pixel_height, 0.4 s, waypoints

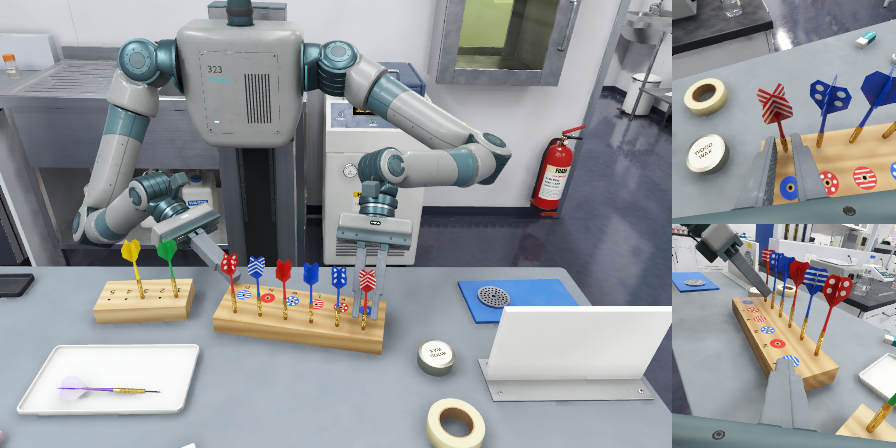R -181 562 707, 72 37 -58, -62 0 -78, 0. L 66 548 598, -11 71 -69, -99 0 16, 19. Camera 616, 2 53 85, 100 -3 0

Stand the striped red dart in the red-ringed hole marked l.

R233278048500500500500 L363317062500500500500
